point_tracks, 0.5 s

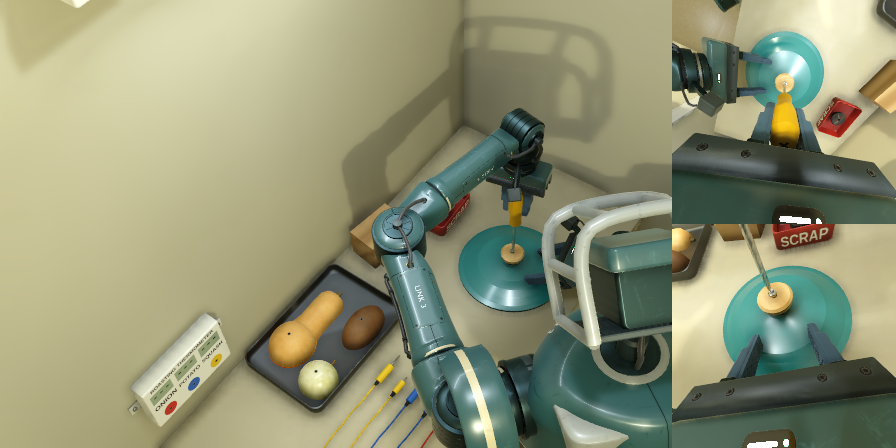R 413 85 1805, -58 17 80, 48 -72 50, 64. L 346 -35 1693, 11 61 78, -89 -29 36, 27. Base. Camera 1552, -11 -61 -78
0: (584.6, 256.8, 1.710)
1: (529.7, 280.2, 1.784)
2: (544.5, 249.7, 1.826)
10: (518.6, 163.2, 1.599)
11: (503.9, 201.3, 1.701)
12: (527.4, 208.4, 1.684)
base: (0.000, 0.000, 0.000)

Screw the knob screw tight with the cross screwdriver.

0: (583.9, 258.0, 1.714)
1: (529.5, 281.9, 1.788)
2: (544.3, 251.5, 1.831)
10: (517.3, 163.3, 1.600)
11: (510.6, 207.5, 1.691)
12: (518.2, 202.0, 1.697)
